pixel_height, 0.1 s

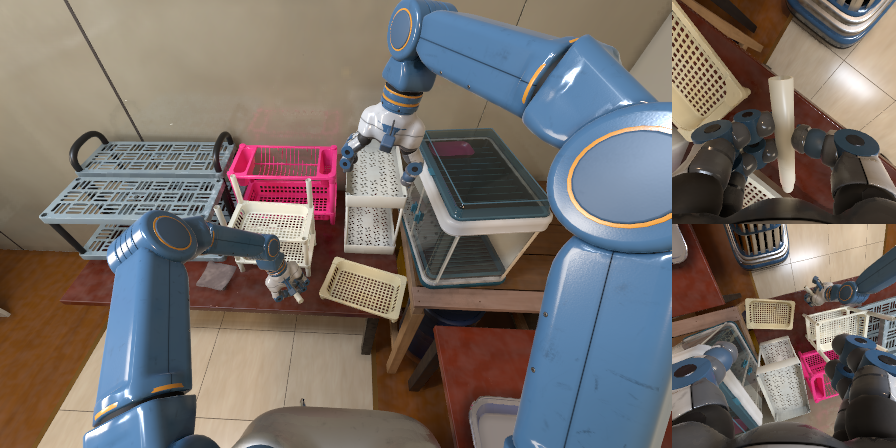R 80 331 446, -16 99 -3, -94 -14 32, 88, tips 0 -56 116, 15 54 117, -15 54 117. L -134 814 468, 27 96 -2, -79 20 -58, 11, tips 0 17 105, 15 -16 109, -15 -16 109. Camera 918, 0 74 68, 100 0 0

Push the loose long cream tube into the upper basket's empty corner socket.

R377173570497515509479t500512500i500488500m500488500 L291284129496486483489t500490494i500511492m500511492
